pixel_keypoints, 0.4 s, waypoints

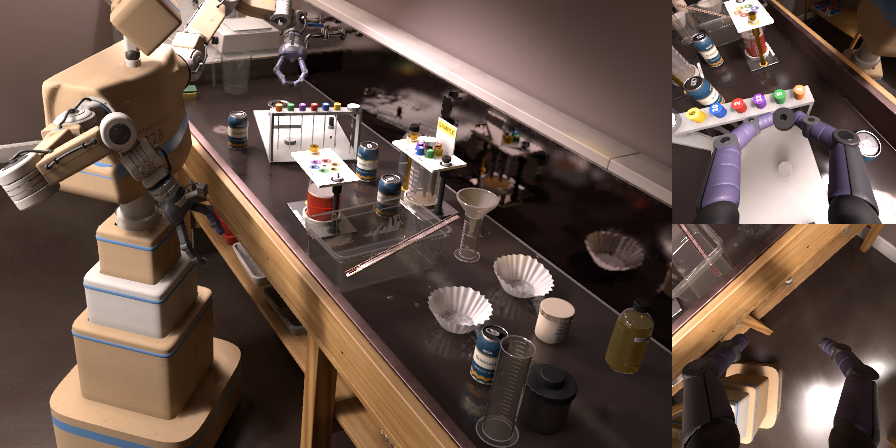R -269 44 1578, 51 73 45, -24 63 -74, 84, tips 0 -51 146, 0 50 146. L -147 -457 2379, -4 93 -38, -100 -6 -3, 18, tips 0 17 145, 0 -17 145. Base. Camera 1059, 7 -86 -50

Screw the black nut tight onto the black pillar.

R341467500383505501364555498t500500500i500500500 L457228494451274493457274493t500481491i500528486
